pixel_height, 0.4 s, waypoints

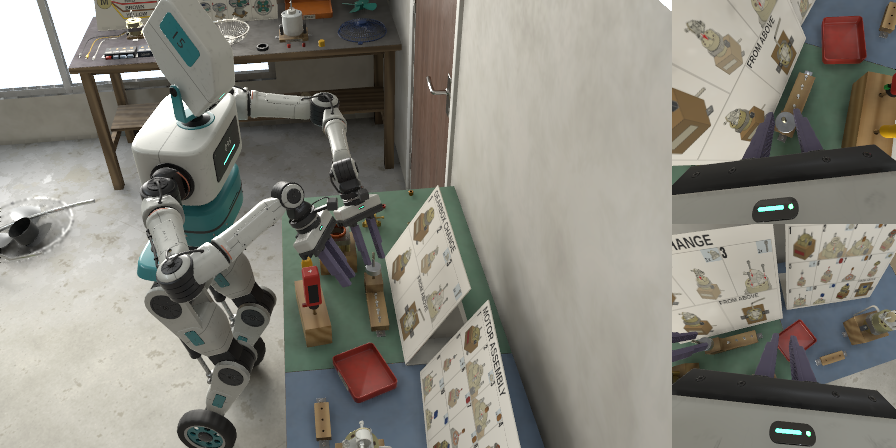R -25 1177 1237, 49 85 -18, -33 0 -94, 20. L 49 1324 1469, 28 87 -42, -83 0 -56, 36. Base. Camera 1456, -3 63 77, 100 4 0

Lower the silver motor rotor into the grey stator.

R345277279 L373256132500501500464 B500500500
